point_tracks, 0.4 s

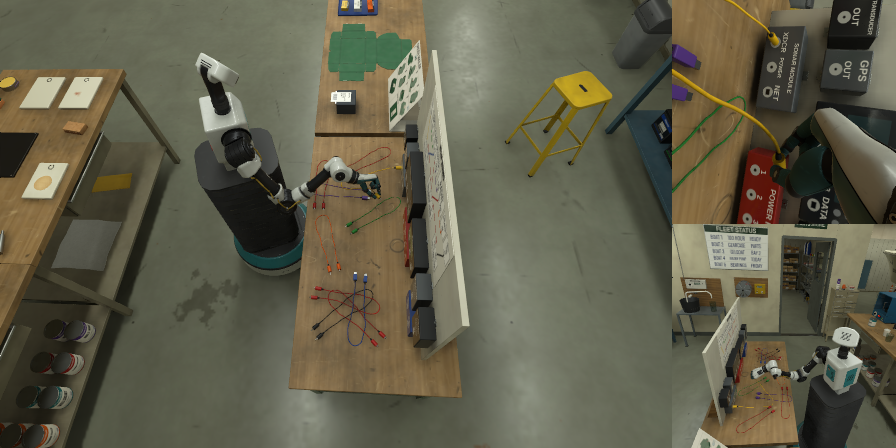R 188 -136 1664, 54 79 29, 74 -61 30, 3, tips 16 34 124, 16 59 125, 7 45 62, -10 43 56, -22 42 51. Base. Camera 1562, -5 -47 -88
0: (362.4, 172.0, 1.628)
1: (374.0, 195.1, 1.660)
2: (377.5, 192.1, 1.667)
3: (0.016, 0.034, 0.124)
4: (0.016, 0.059, 0.125)
5: (0.007, 0.045, 0.062)
6: (-0.010, 0.043, 0.056)
7: (-0.022, 0.042, 0.051)
base: (0.000, 0.000, 0.000)

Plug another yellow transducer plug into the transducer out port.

0: (362.1, 150.2, 1.631)
1: (378.1, 169.7, 1.673)
2: (380.0, 166.7, 1.681)
3: (0.020, 0.066, 0.108)
4: (0.023, 0.027, 0.108)
7: (-0.021, 0.041, 0.051)
